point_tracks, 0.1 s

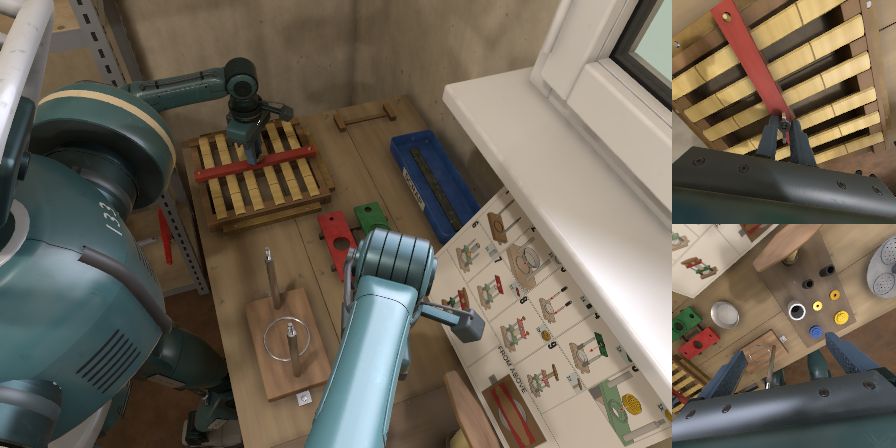R 49 163 594, -1 60 80, -2 80 -60, 110. L -186 -156 1093, -1 60 80, -35 75 -57, 17. Base. Camera 845, 1 -60 -80
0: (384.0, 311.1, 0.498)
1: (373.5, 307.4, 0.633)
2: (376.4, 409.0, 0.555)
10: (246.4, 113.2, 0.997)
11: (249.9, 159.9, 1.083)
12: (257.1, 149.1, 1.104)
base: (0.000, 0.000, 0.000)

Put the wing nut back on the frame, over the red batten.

0: (384.3, 311.1, 0.498)
1: (373.7, 307.5, 0.633)
2: (376.6, 409.1, 0.555)
10: (246.7, 113.9, 0.998)
11: (250.2, 157.1, 1.089)
12: (257.3, 153.0, 1.098)
